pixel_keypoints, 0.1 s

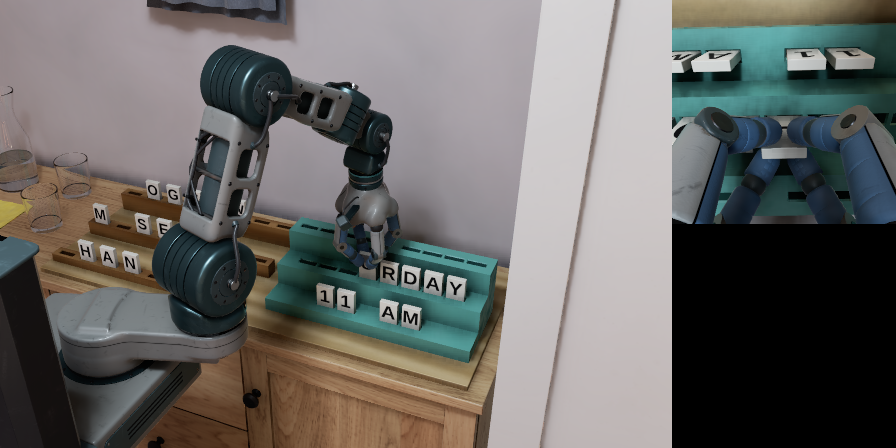R 59 58 1441, 4 82 57, -34 -52 78, 14, tips 0 -16 157, 17 0 157, 0 17 157, -18 0 156. Base. Camera 917, -1 -86 -51

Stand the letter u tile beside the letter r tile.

R529469502533554506528545498t500507497i491500496m499488495r511500495
